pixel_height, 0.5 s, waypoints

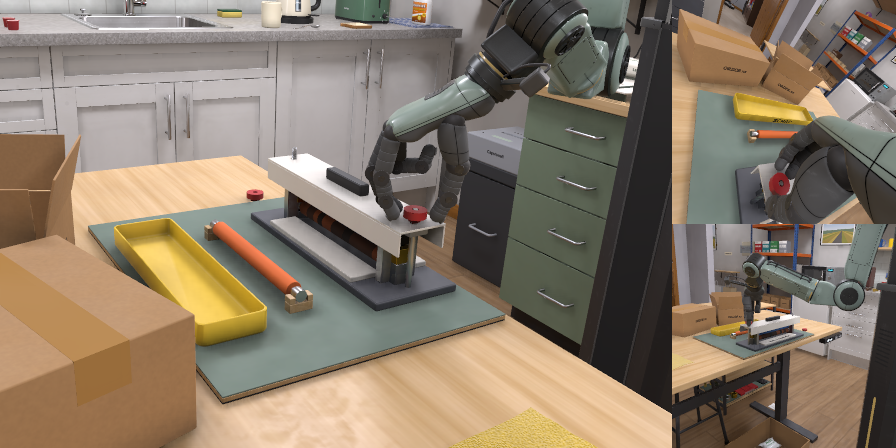R 114 291 832, 0 100 -1, -98 0 18, 34, tips 20 29 149, 31 83 150, 8 82 150, -13 49 79. Base. Camera 421, 2 36 93, 100 -5 0

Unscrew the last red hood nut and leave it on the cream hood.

R415206129501556499473t501518496i499489498m500490497r500500496 B500500500
